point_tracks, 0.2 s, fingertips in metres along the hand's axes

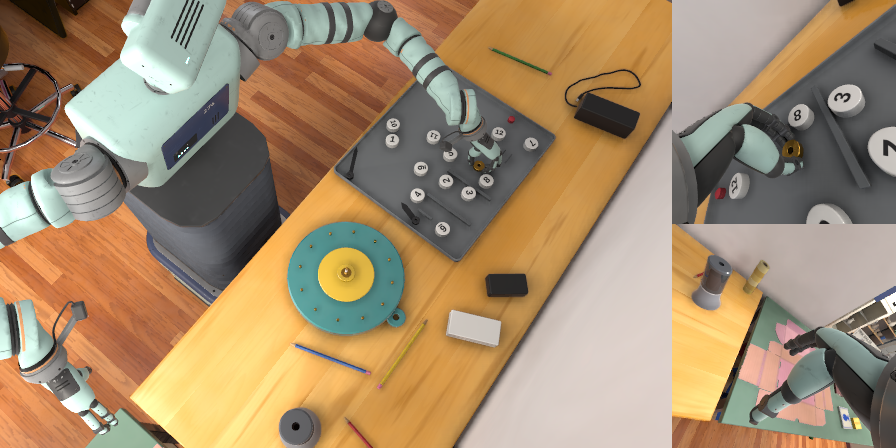R -393 286 892, 0 39 92, 54 78 -33, 81, tips 13 -10 103, 18 89 104, 3 90 105. L 361 -147 1348, -1 39 92, -92 -36 14, 22, tips 13 -19 105, 20 -53 105, 6 -54 105. Base. Camera 1198, 1 -39 -92
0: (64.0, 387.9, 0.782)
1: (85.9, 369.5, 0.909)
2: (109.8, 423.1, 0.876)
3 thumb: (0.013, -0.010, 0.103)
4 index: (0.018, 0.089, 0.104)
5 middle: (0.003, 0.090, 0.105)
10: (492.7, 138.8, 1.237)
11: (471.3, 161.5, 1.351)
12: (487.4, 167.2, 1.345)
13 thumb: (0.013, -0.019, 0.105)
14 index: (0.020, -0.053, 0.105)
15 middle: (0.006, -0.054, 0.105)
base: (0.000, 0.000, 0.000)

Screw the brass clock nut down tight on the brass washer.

0: (64.8, 387.9, 0.782)
1: (86.6, 369.5, 0.909)
2: (110.4, 423.1, 0.876)
10: (494.3, 135.6, 1.224)
11: (475.6, 159.9, 1.337)
12: (486.1, 163.6, 1.333)
13 thumb: (0.014, -0.036, 0.100)
14 index: (0.019, -0.047, 0.103)
15 middle: (0.005, -0.048, 0.103)
